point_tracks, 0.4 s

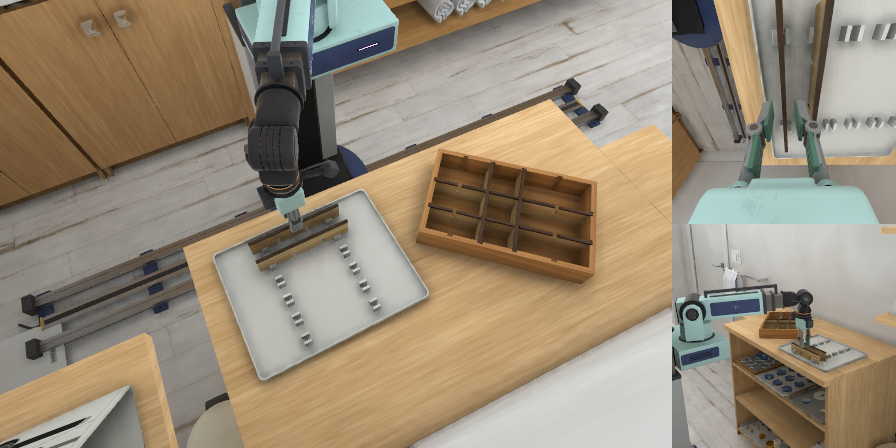R -90 -12 863, 4 47 88, 44 78 -44, 26. Base. Camera 831, -4 -47 -88
0: (282.8, 185.2, 0.757)
1: (286.9, 208.7, 0.873)
2: (295.8, 226.1, 0.853)
base: (0.000, 0.000, 0.000)

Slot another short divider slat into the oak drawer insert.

0: (285.4, 195.0, 0.786)
1: (289.0, 216.6, 0.902)
2: (297.7, 233.5, 0.882)
